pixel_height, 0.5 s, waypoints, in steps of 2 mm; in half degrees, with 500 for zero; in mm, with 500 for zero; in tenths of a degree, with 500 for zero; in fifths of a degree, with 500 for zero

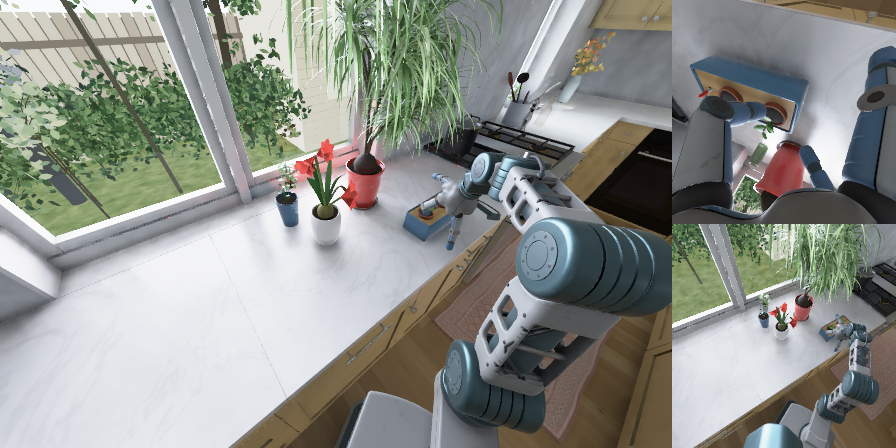R 342 474 562, 0 87 50, -100 2 -4, 68, tips 0 -43 157, 121 0 141, 0 43 157, -121 0 141. Base. Head 30 43. Camera 1556, 0 69 73, 100 0 0

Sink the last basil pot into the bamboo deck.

R445217551499501498501t500500500i503500497m500500500r497500497 B499500500
